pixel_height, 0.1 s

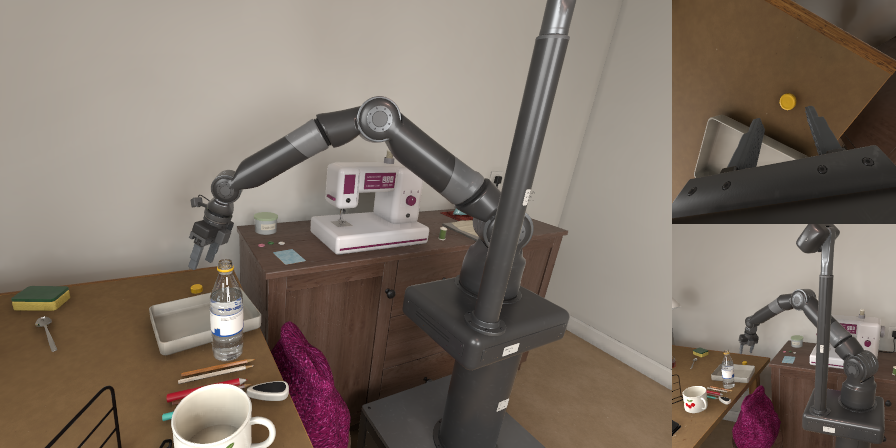R -331 423 870, -34 94 1, 32 11 94, 57. Camera 516, 2 32 95, 100 -7 0

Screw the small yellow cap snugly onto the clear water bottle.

R200263085500500497500
